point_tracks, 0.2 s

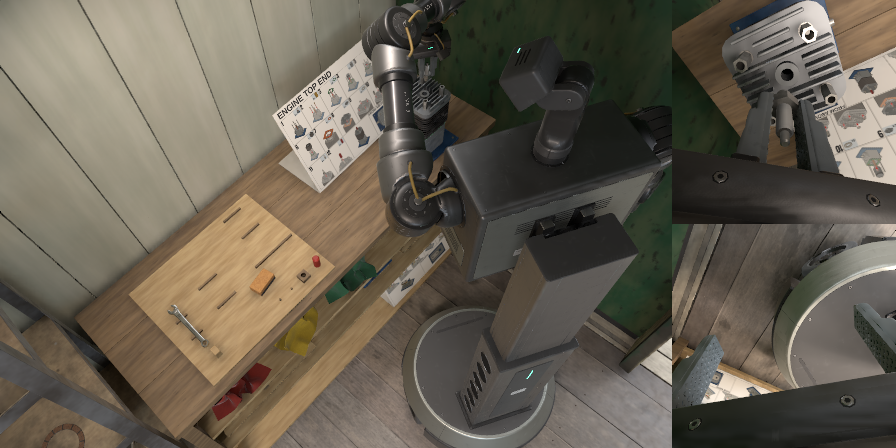R 775 206 1899, 9 52 85, 2 85 -52, 110. L 255 -428 1589, 9 51 85, -99 16 1, 20. Base. Camera 2332, -9 -52 -85
0: (575.7, 268.4, 1.797)
1: (561.5, 267.1, 1.933)
2: (570.7, 302.4, 1.865)
10: (428.0, 36.6, 1.487)
11: (418.9, 71.7, 1.590)
12: (432.8, 69.4, 1.589)
base: (0.000, 0.000, 0.000)

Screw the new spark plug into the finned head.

0: (575.5, 268.5, 1.796)
1: (561.4, 267.1, 1.932)
2: (570.5, 302.4, 1.864)
10: (426.1, 42.5, 1.502)
11: (418.0, 76.7, 1.605)
12: (430.4, 74.7, 1.604)
